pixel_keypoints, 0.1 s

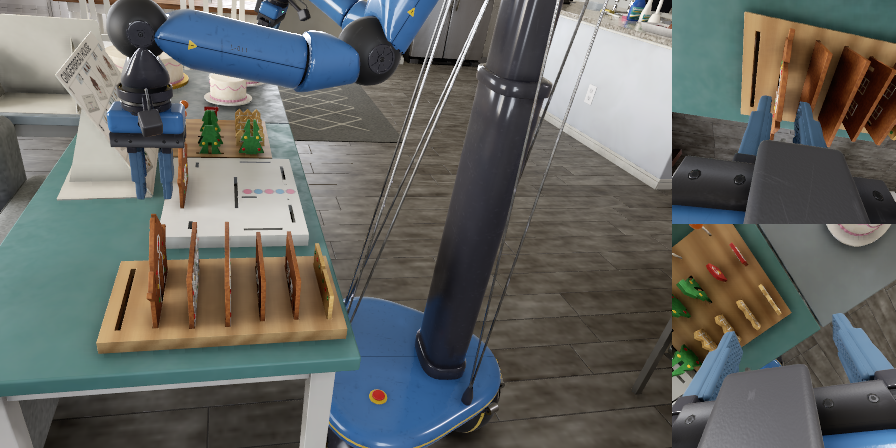R -205 -501 1412, -38 70 60, 24 -56 80, 94. L -267 -53 745, -9 86 50, 98 -1 20, 26. Base. Camera 549, 9 -86 -50

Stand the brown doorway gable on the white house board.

L308338469333459471300459471 B500500500
